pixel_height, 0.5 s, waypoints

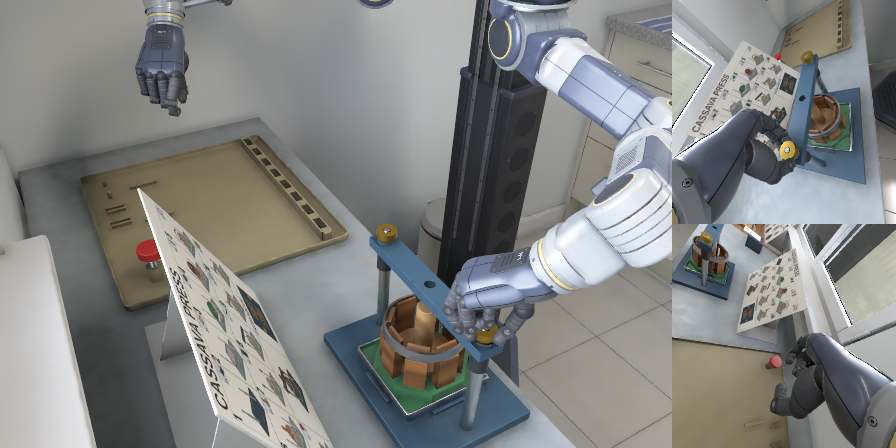R -273 452 958, 0 100 0, 2 0 -100, 20, tips 16 23 106, 17 71 108, 6 43 74, -10 41 66, -21 39 60. L 172 517 497, 0 100 0, 90 0 -44, 18, tips 15 -29 124, 22 -65 126, 6 -60 125, -10 -43 56, -22 -42 51. Base. Camera 725, 0 59 81, 100 1 0

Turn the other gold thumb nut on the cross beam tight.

R180109274500500500501t500500500i500500500m500500500r500500500l499500500 L484328209500500501485t503469487i498521492m500512495r500500500l501501500 B500500500
